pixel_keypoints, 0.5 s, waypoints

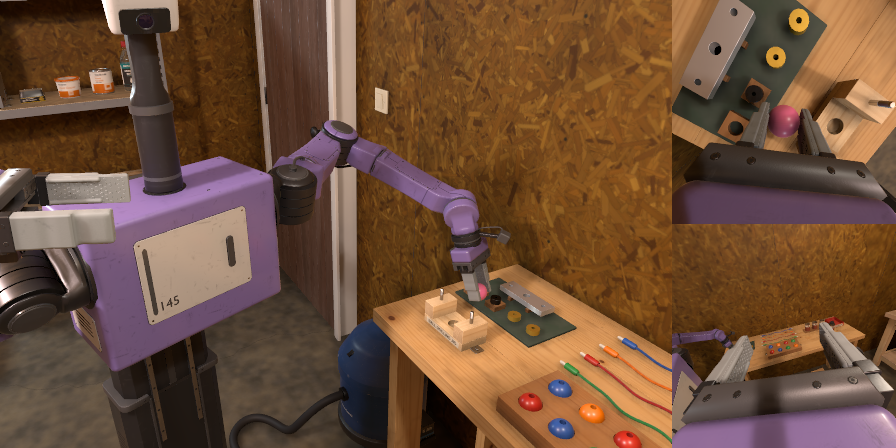R -209 -17 490, 97 -5 22, 22 36 -90, 94. L 345 162 1282, 27 94 20, -65 33 -68, 41. Base. Camera 757, -2 -91 -42

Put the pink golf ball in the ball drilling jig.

R135479500 L614549456617628458631615451 B500500500
